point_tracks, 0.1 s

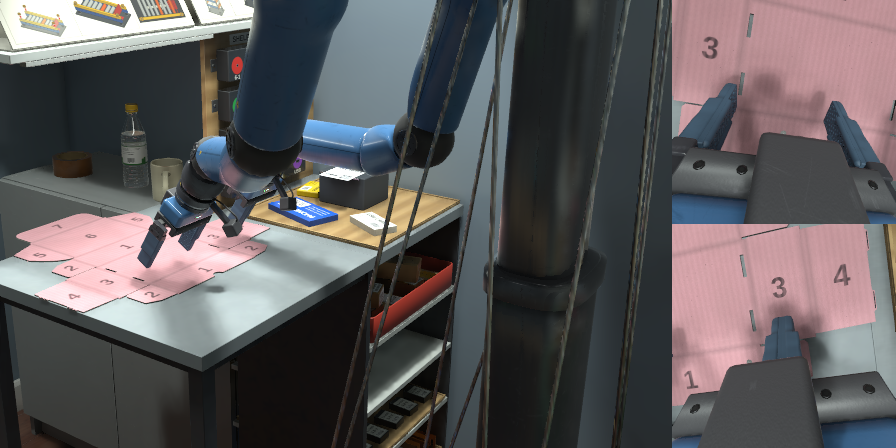R -199 -7 1738, -46 69 56, 55 -27 79, 0. L -305 46 1586, -46 70 55, 54 -27 79, 94. Base. Camera 627, 2 -94 -33
0: (259.4, 175.4, 1.672)
1: (231.2, 220.7, 1.731)
2: (237.7, 218.0, 1.746)
10: (190.4, 201.2, 1.520)
11: (187.2, 239.6, 1.631)
12: (143.0, 258.0, 1.541)
base: (0.000, 0.000, 0.000)

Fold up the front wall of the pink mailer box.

0: (261.6, 188.6, 1.679)
1: (233.4, 233.0, 1.738)
2: (239.8, 230.2, 1.754)
10: (192.5, 214.7, 1.527)
11: (189.3, 251.9, 1.639)
12: (145.4, 271.0, 1.548)
